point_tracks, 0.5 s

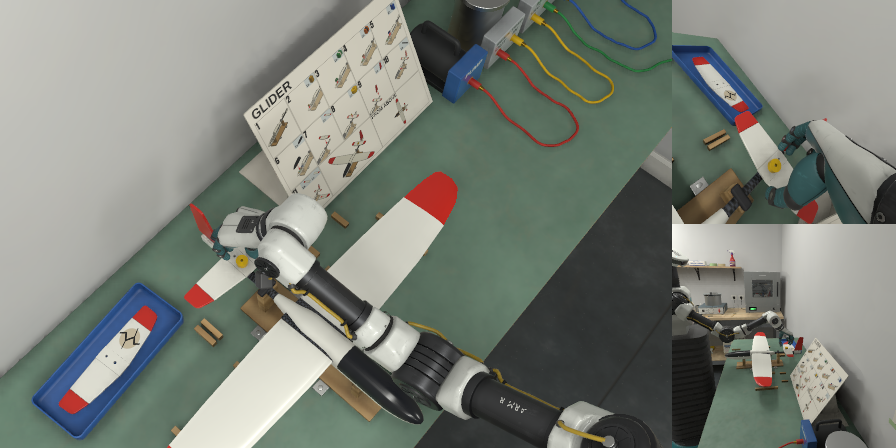R -167 59 1387, -3 43 90, -94 -32 12, 54, tips 15 8 124, 24 77 125, 6 78 125, -10 40 67, -21 39 60. Base. Camera 1441, 3 -43 -90
0: (236.6, 227.5, 1.279)
1: (261.2, 262.5, 1.383)
2: (223.3, 249.0, 1.392)
3: (0.015, 0.008, 0.124)
4: (0.024, 0.077, 0.125)
5: (0.006, 0.078, 0.125)
6: (-0.010, 0.040, 0.067)
7: (-0.021, 0.039, 0.060)
base: (0.000, 0.000, 0.000)

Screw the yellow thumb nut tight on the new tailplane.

0: (235.3, 227.3, 1.289)
1: (254.9, 255.8, 1.398)
2: (226.7, 255.7, 1.396)
3: (0.015, 0.023, 0.123)
4: (0.024, 0.065, 0.124)
5: (0.006, 0.066, 0.124)
6: (-0.010, 0.040, 0.065)
7: (-0.021, 0.039, 0.059)
